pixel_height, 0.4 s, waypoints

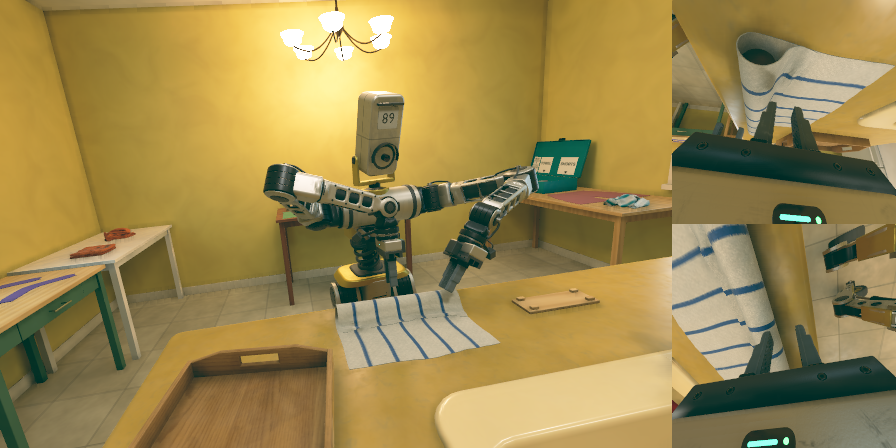R 125 376 860, 2 99 -14, -12 14 98, 32. L 259 373 791, -55 81 -20, 19 -11 -98, 22. Base. Camera 453, -2 22 97, 100 9 0

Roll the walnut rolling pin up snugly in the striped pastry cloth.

R391282067500500500500 L446285078500499500500 B500500500
